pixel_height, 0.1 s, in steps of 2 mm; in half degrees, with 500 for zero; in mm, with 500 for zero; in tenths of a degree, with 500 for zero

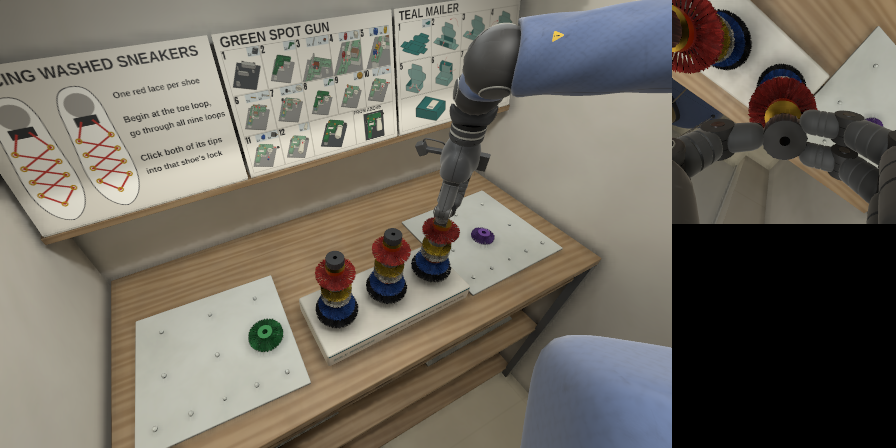R 228 478 548, 1 100 2, 45 -2 89, 28, tips 0 -27 159, 15 22 160, -15 24 159. Base. Camera 1542, -2 68 73, 100 2 0

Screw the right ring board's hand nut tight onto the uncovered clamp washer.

R444211530501500501485t500505498i500493497m500496498 B500500500
